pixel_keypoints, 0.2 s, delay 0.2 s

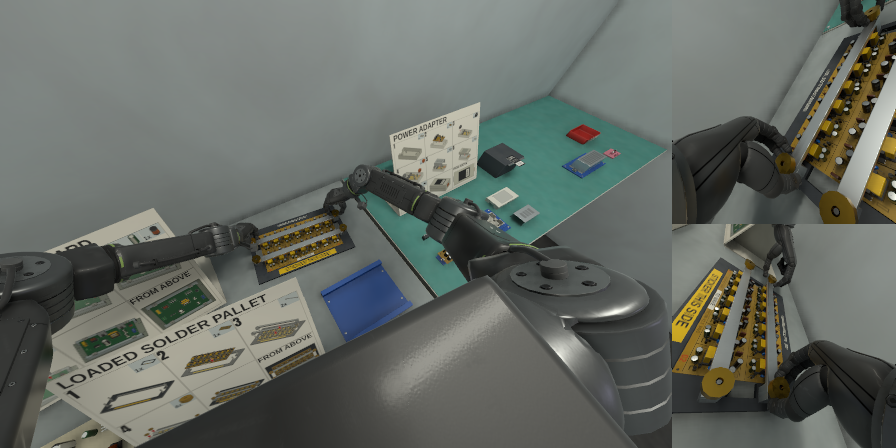R -4 -42 818, -1 57 82, -99 -10 6, 21, tips 11 20 105, 20 55 105, 5 54 105, -9 34 55, -18 33 50. L -277 61 747, 0 57 82, -1 82 -57, 27, tips 13 -21 104, 20 -60 105, 5 -61 105, -9 -35 48, -18 -35 43. Base. Camera 1498, 0 -56 -83

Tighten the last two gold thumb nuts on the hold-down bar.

R498449498501486493496479503t503513498i500495499m500495498r500500496l501500497 L404496498423532505410520493t500505500i500498500m500498500r500501506l501502506 B500500500
